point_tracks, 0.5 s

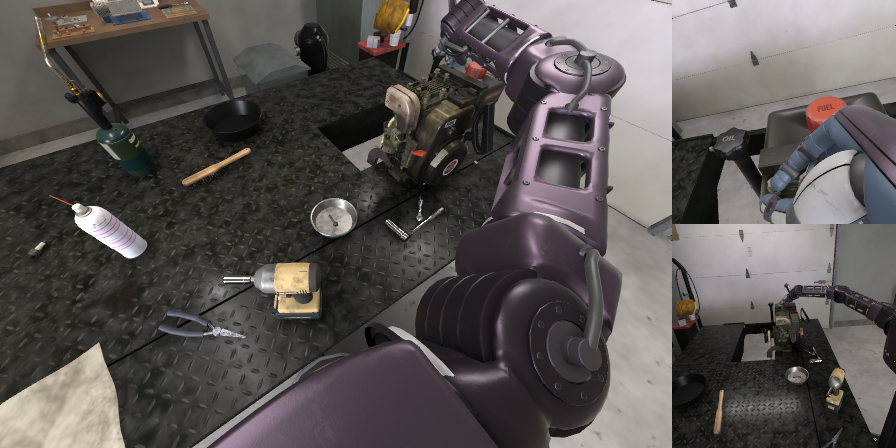R 271 -446 630, -31 -27 91, 95 -15 28, 0, tips 13 31 103, 14 49 104, 6 36 62, -8 34 55, -18 33 50. Base. Head -34 55. Camera 643, 0 -57 -82
0: (478.5, 31.0, 0.520)
1: (436.0, 51.6, 0.627)
2: (442.3, 51.9, 0.632)
3: (0.013, 0.031, 0.103)
4: (0.014, 0.049, 0.104)
5: (0.006, 0.036, 0.062)
6: (-0.008, 0.034, 0.055)
7: (-0.018, 0.033, 0.050)
base: (0.000, 0.000, 0.000)
head: (-0.593, 0.964)

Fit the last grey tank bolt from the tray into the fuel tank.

0: (431.2, 33.1, 0.510)
1: (394.2, 47.2, 0.610)
2: (402.9, 52.9, 0.622)
3: (0.013, 0.024, 0.104)
4: (0.013, 0.055, 0.105)
5: (0.006, 0.036, 0.063)
6: (-0.008, 0.034, 0.056)
head: (-0.594, 0.962)
